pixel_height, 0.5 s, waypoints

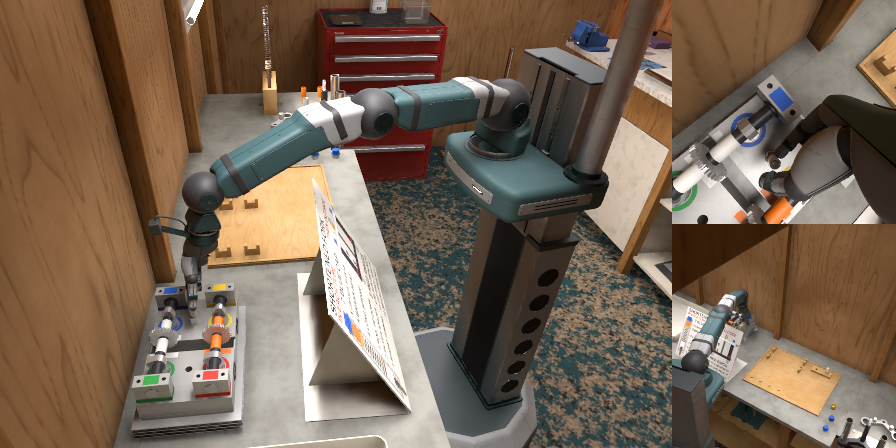R -273 712 721, 4 77 -64, -30 62 73, 13, tips 16 26 125, 15 63 125, 6 45 63. Base. Camera 846, 1 58 81, 100 -2 0

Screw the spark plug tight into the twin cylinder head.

R190302136523373532499t500499500i500499500m500499501 B500500500
